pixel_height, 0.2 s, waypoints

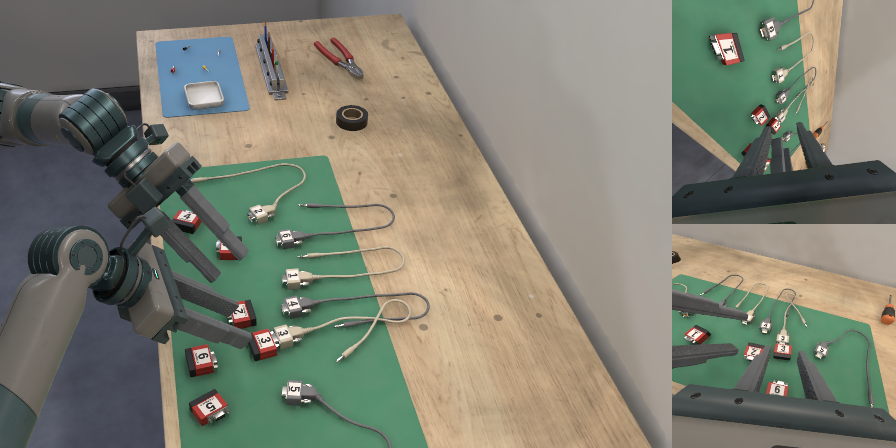R -107 837 748, 67 70 27, 37 0 -93, 50. L -125 805 833, 68 64 -35, 70 -71 7, 47. Camera 908, 3 66 75, 100 -4 0

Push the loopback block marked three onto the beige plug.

R222309100500500500500 L223260103
